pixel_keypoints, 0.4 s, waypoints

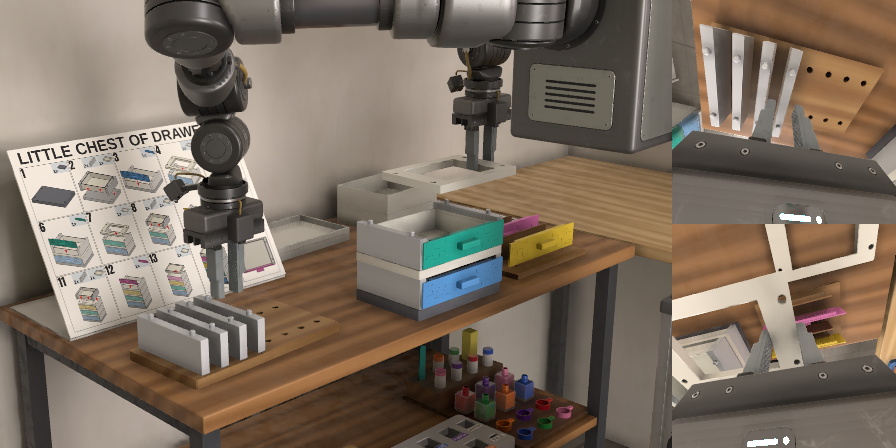R 264 -114 1859, 1 96 28, 74 -19 64, 34. L -156 89 1451, 1 96 28, 68 -21 70, 24. Camera 1361, 0 -96 -28

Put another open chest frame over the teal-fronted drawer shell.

R633326433623433435640427432 L387470500
